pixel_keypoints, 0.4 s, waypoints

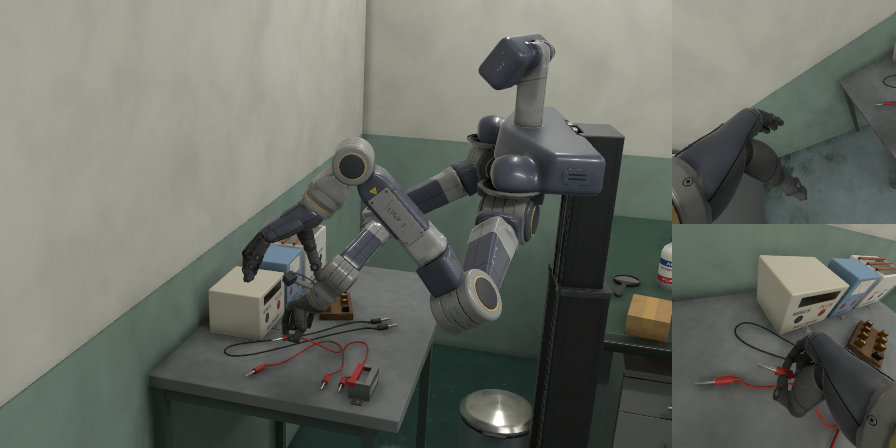R -114 277 1743, -30 95 11, -40 -23 88, 2, tips 18 34 106, 18 57 108, 6 45 63, -10 42 56, -22 41 51. L -87 84 1264, -2 95 33, 99 5 -10, 96, tips 15 12 123, 21 -106 124, 4 -106 125, -13 -107 122, -28 -104 102. Base. Camera 874, 2 -95 -32

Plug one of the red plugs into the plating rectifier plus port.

R477586534461653538461651535t501510495i502492495m500500500r500501500l501499501 L449472500482574500416568500 B500500500
